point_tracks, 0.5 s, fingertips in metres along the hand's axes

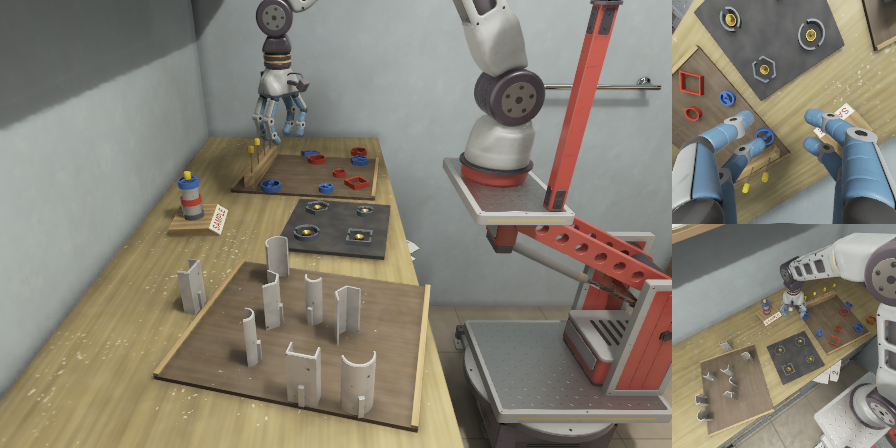R -129 -214 1067, -1 87 49, -66 36 -66, 56, tips 18 -41 147, 18 31 147, -18 31 147, -18 -31 147. Base. Camera 531, 1 -88 -48
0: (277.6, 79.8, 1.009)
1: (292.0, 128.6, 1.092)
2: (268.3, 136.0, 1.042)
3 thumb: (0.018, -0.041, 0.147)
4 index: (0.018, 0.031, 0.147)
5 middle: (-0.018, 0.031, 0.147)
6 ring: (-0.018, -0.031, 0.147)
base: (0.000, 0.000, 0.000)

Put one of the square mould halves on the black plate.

0: (252.0, 107.1, 0.914)
1: (266.1, 161.2, 0.981)
2: (246.4, 164.7, 0.963)
3 thumb: (0.018, -0.021, 0.146)
4 index: (0.018, 0.018, 0.146)
5 middle: (-0.018, 0.018, 0.146)
6 ring: (-0.018, -0.018, 0.146)
